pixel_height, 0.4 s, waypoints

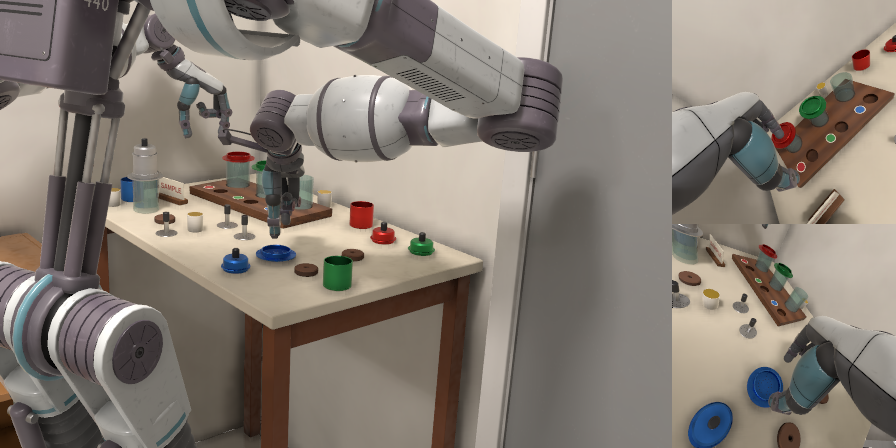R -87 507 1607, 0 100 -1, 20 1 98, 40, tips 21 16 153, 22 100 155, 8 55 93. L -292 409 2003, 0 100 2, -87 1 -48, 41, tips 21 -15 153, 21 -100 155, 9 -54 93. Base. Camera 581, 1 30 95, 100 -4 0

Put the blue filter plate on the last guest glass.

R276244025501500500501t500500500i500500500m500500500 L204128172500500500501t500500500i500499500m500500500 B500500500
